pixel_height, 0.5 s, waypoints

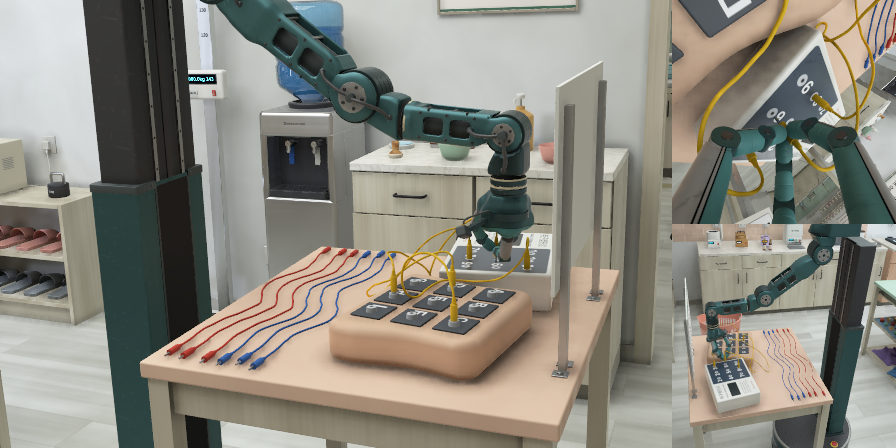R 272 438 1529, -1 76 65, -2 -65 76, 3, tips 0 -6 147, 10 6 150, -11 6 150. Base. Camera 552, -1 24 97, 100 4 0

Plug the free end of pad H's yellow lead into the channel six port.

R497252105500500500497t500501499i489493493m511494494 B500500500
